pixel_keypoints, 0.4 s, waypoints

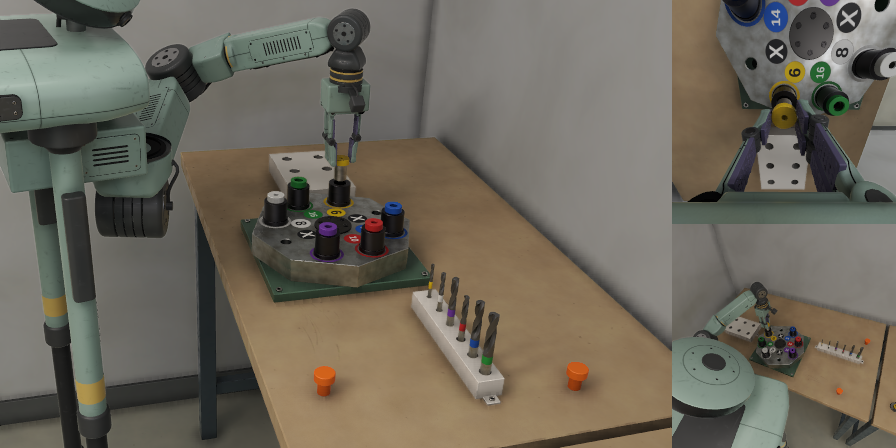R 11 -140 1674, -5 89 44, -95 9 -28, 31. Base. Camera 787, 5 -89 -44

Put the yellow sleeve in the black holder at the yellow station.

R508309501510394498499396504
